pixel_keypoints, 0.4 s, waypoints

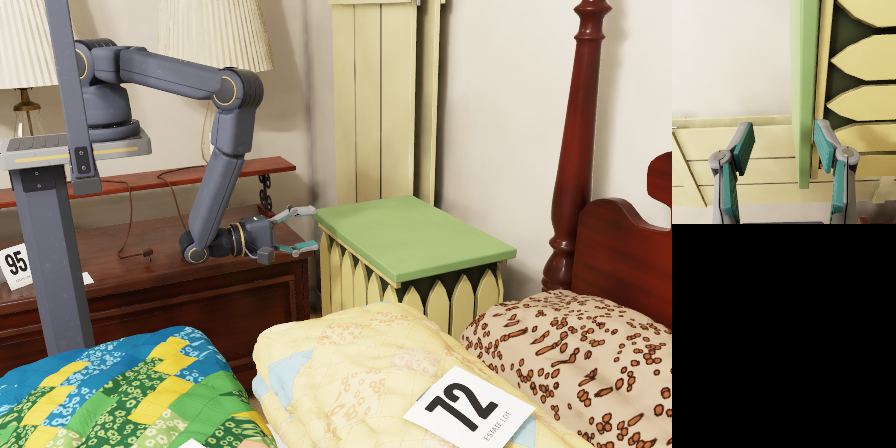R -50 9 1210, 92 -15 36, 2 94 33, 60. Camera 1218, -2 -94 -33

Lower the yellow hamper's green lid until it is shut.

R411514495469464492471535498
